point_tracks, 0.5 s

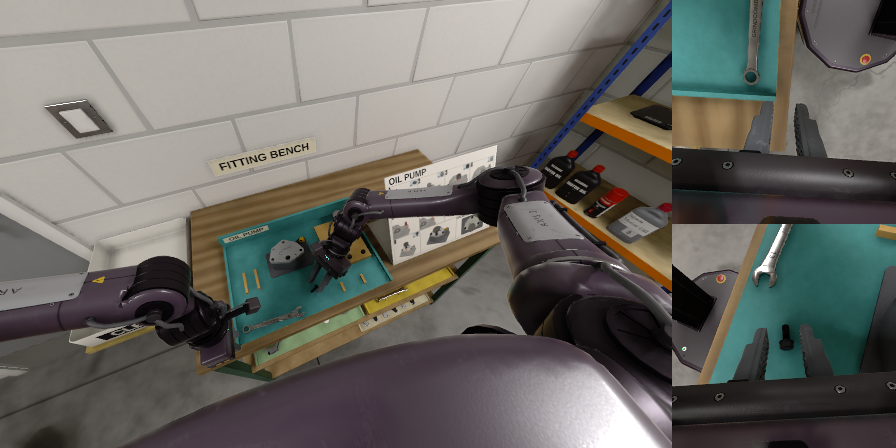R -59 178 669, -45 82 35, -70 -57 44, 30. L -241 278 529, 0 61 79, 37 74 -56, 20. Base. Camera 1487, 0 -61 -79
0: (333.2, 251.4, 0.627)
1: (320.9, 288.4, 0.658)
2: (309.9, 277.0, 0.680)
10: (210.8, 328.7, 0.434)
11: (234.1, 349.5, 0.518)
12: (232.2, 332.0, 0.540)
base: (0.000, 0.000, 0.000)

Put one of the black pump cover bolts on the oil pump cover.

0: (333.1, 255.3, 0.640)
1: (320.9, 291.2, 0.672)
2: (310.2, 279.8, 0.694)
10: (210.8, 328.8, 0.434)
11: (234.1, 349.6, 0.518)
12: (232.1, 332.1, 0.540)
